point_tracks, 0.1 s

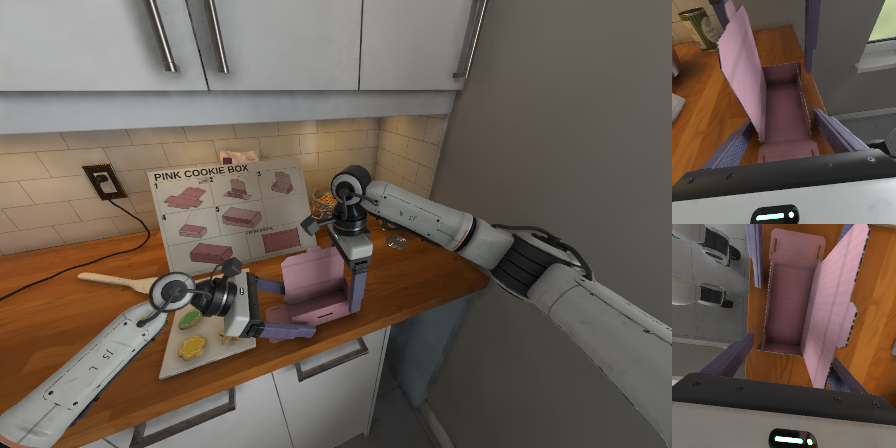R 19 152 536, -3 86 51, -35 -49 80, 106. L -80 200 522, 76 34 56, 37 48 -80, 106. Base. Camera 459, 0 -86 -52
0: (346.1, 245.9, 0.475)
1: (354.2, 307.2, 0.485)
2: (334.0, 269.3, 0.586)
10: (250.9, 301.6, 0.455)
11: (308.2, 332.3, 0.472)
12: (294.7, 289.6, 0.572)
base: (0.000, 0.000, 0.000)

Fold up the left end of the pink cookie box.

0: (349.7, 245.5, 0.480)
1: (354.9, 307.2, 0.487)
2: (334.6, 269.6, 0.589)
10: (249.5, 300.2, 0.451)
11: (306.2, 332.6, 0.469)
12: (293.0, 289.5, 0.569)
